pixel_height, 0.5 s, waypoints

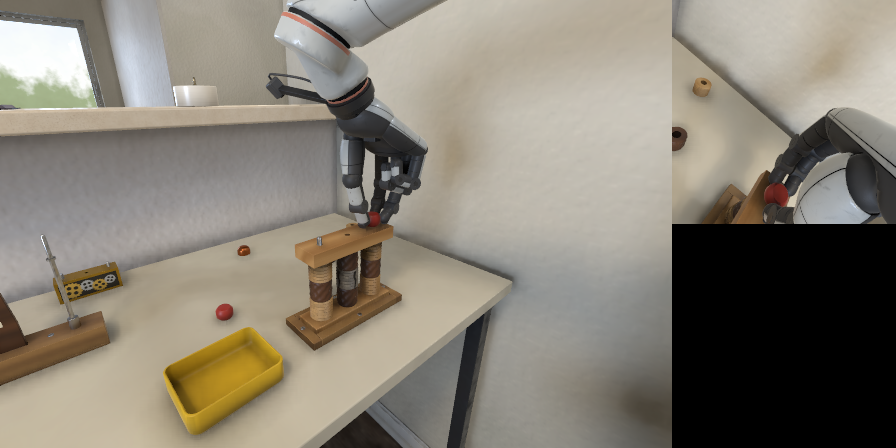R 62 182 524, 1 100 -2, 70 1 71, 20, tips 23 45 176, 33 87 178, 9 86 177, -14 58 85, -30 57 77. Base. Camera 360, 0 36 93, 100 1 0

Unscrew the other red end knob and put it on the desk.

R372211181502405501486t500515495i498491497m500492497r499503495l500502495 B500500500
